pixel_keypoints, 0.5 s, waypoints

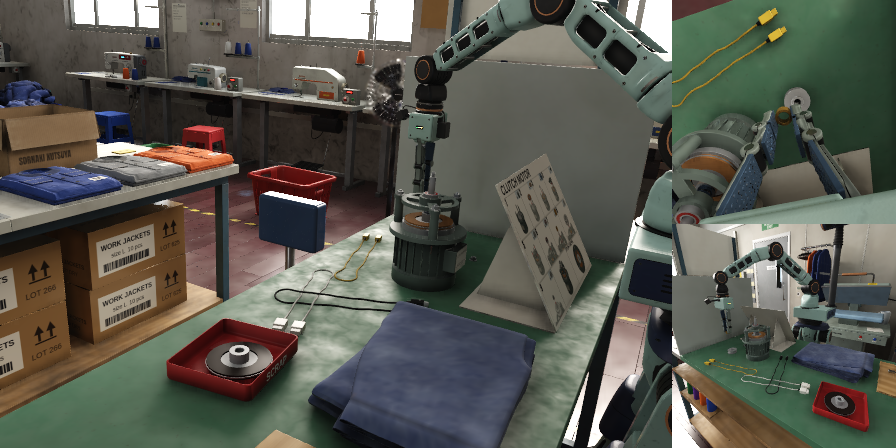R 210 -91 1453, -5 95 32, 52 -24 82, 21. Base. Camera 520, 5 -95 -31

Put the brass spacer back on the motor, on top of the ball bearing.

R601302385593386393596384383 B500500500
